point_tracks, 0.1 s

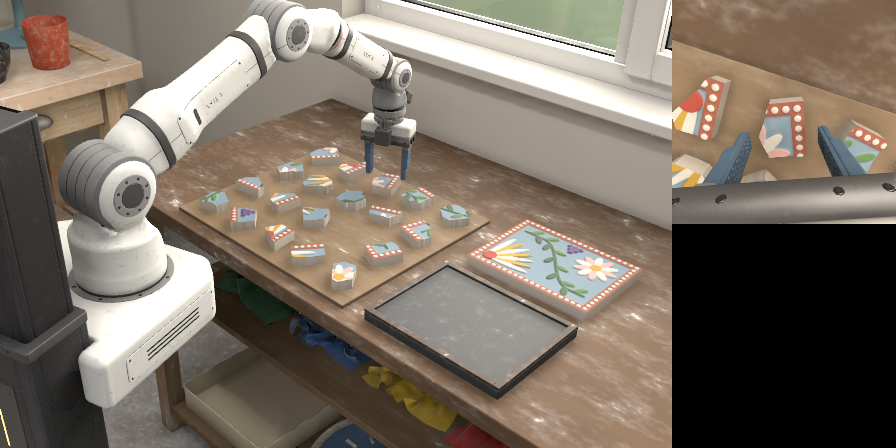R 112 -119 1823, -1 86 50, 92 20 -33, 70. Base. Camera 873, 1 -86 -51
0: (387.8, 118.8, 1.763)
1: (366.7, 165.5, 1.838)
2: (405.0, 172.7, 1.808)
base: (0.000, 0.000, 0.000)

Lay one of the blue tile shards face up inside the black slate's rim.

0: (386.9, 124.4, 1.770)
1: (365.8, 170.6, 1.845)
2: (404.0, 178.0, 1.815)
